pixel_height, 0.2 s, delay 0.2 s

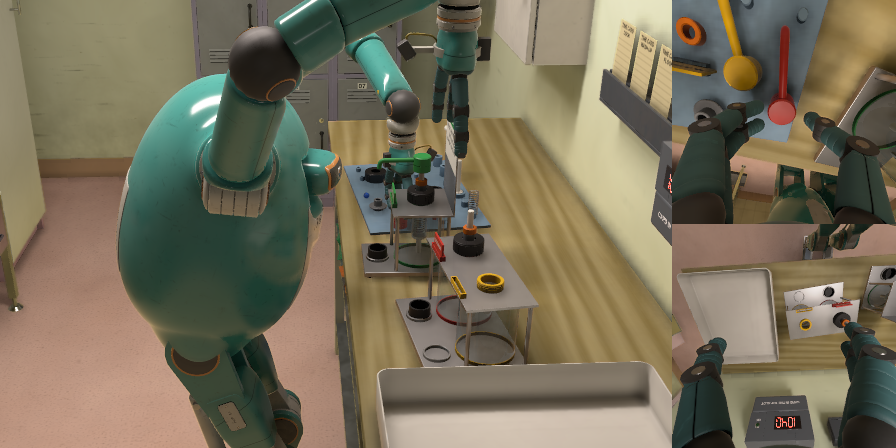R 167 419 1192, 0 100 0, -4 0 100, 126, tips 0 -75 146, 12 74 147, -12 74 147. L 143 811 1784, 0 100 -1, 29 -1 -96, 44, tips 0 31 146, 12 -30 147, -12 -30 147. Base. Camera 868, 0 43 90, 100 0 0

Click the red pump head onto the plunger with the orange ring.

R451128450 L399217030500500500487t500492500i500507500m500508500
